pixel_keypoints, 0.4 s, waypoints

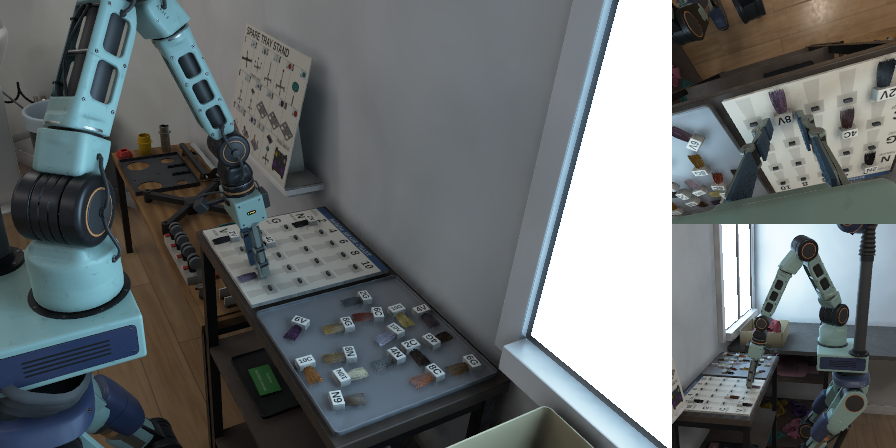R -168 81 1308, 13 82 56, -47 -45 76, 42. Base. Camera 760, 5 -87 -48

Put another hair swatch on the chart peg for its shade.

R448518422462602428437585417 B500500500
